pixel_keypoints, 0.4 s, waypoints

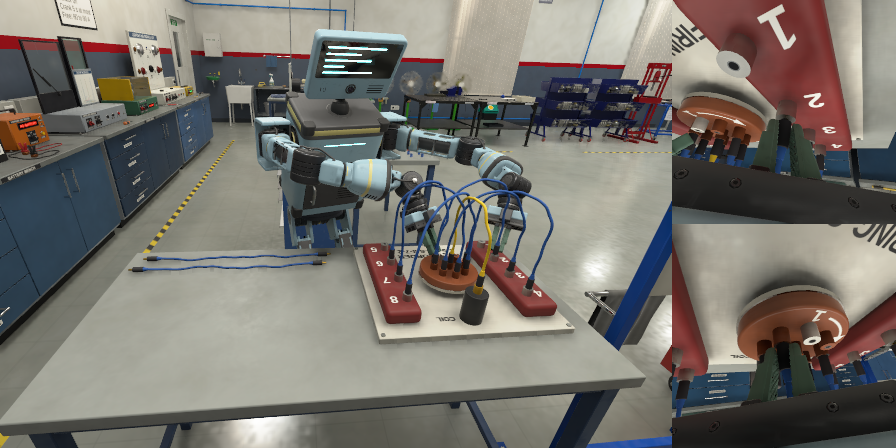R 291 76 1003, 34 93 -11, 81 -24 54, 14. L 493 72 1034, -34 93 -16, 86 24 -46, 14. Base. Camera 604, 3 -90 -44

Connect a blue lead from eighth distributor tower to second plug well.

R582486501593543508598540500 L668487504661543510654539504 B500500500
